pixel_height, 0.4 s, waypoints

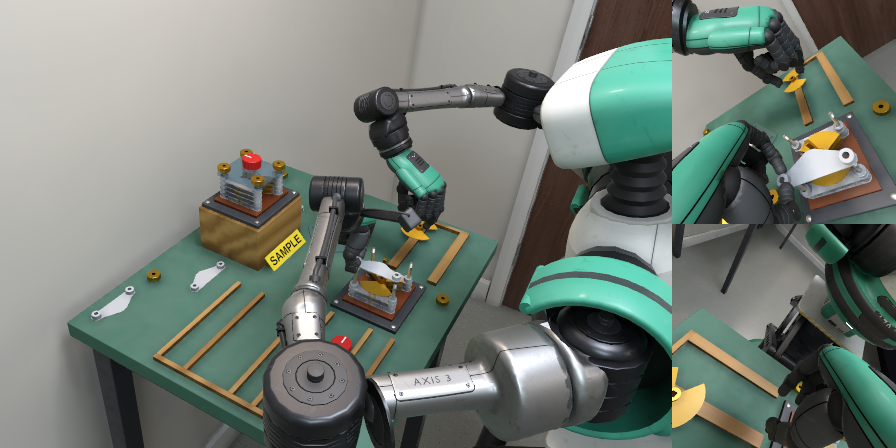R 195 607 907, -1 100 0, 87 1 -50, 14, tips 15 26 124, 15 67 126, 6 43 75, -10 40 66, -22 39 60. L 84 628 793, 1 100 1, -31 1 -95, 3, tips 18 -33 107, 18 -57 108, 7 -45 63, -10 -42 56, -22 -42 51. Base. Camera 709, 5 57 82, 100 -8 0

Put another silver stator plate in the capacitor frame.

R416218102500500500501t500500500i500500500m500500500r500500500l500500500 L355265076499500500497t500496498i501506497m500500500r500500500l500500500 B500500500
